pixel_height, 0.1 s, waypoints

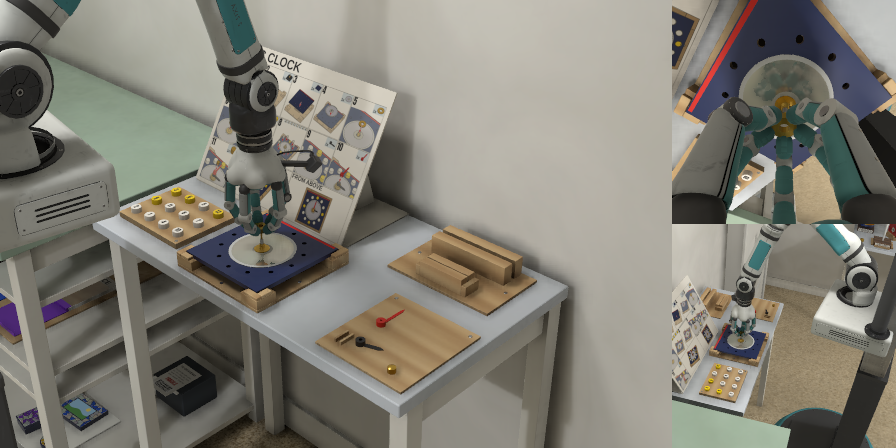R -145 839 1481, 0 100 0, -85 0 -52, 19, tips 0 -17 146, 17 -5 145, 11 14 146, -10 14 145, -17 -5 145. Base. Camera 923, -1 49 87, 100 1 0

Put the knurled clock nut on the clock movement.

R259226077500500501486t500510495i484503491m488489491r509487492l515507490 B500501500
